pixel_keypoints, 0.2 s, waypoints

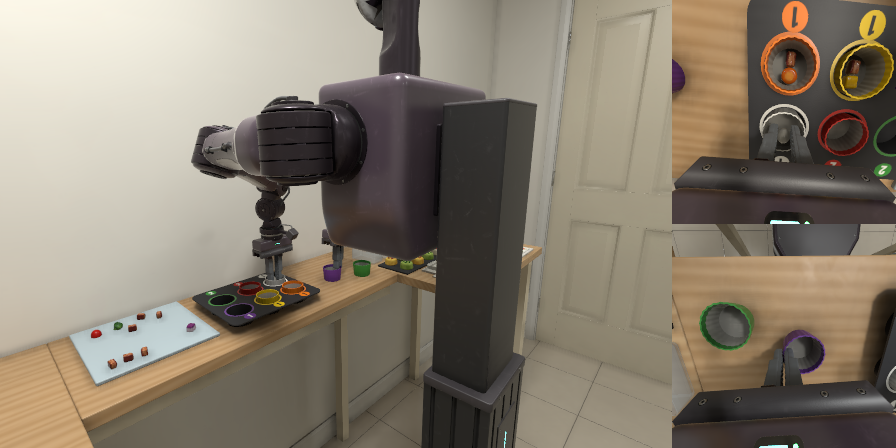R 6 132 1194, -3 98 17, -66 11 -74, 3. L -183 157 1089, 2 97 23, -70 17 -69, 18. Base. Camera 442, -2 -97 -23

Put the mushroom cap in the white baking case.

R502505500502559497499560503 L436525503432585500445579506 B500500500
